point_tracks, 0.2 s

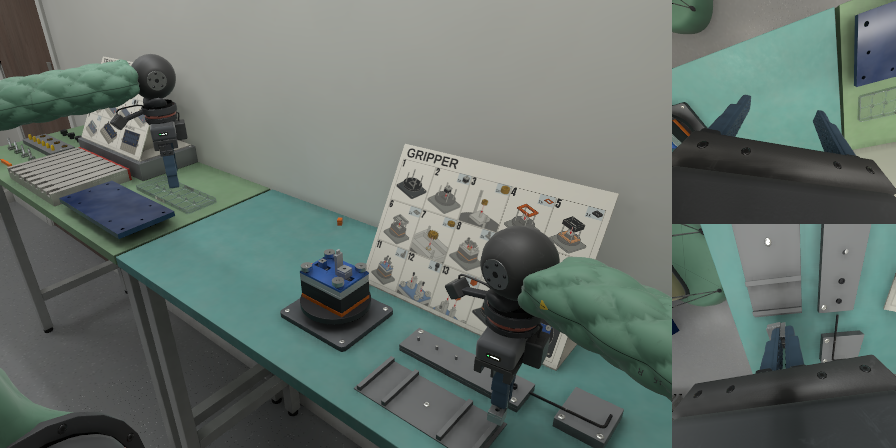R 224 230 726, 4 89 46, 58 -40 71, 6. L -355 -109 1168, 5 89 46, -29 -43 86, 88. Camera 1487, -5 -89 -46
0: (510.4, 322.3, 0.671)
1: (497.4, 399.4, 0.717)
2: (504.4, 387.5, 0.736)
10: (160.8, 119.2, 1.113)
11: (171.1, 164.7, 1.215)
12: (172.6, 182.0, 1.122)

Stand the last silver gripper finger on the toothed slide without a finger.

0: (476.0, 289.8, 0.701)
1: (465.7, 363.8, 0.751)
2: (474.4, 356.9, 0.762)
10: (160.7, 119.4, 1.114)
11: (171.1, 164.9, 1.215)
12: (172.6, 182.2, 1.123)
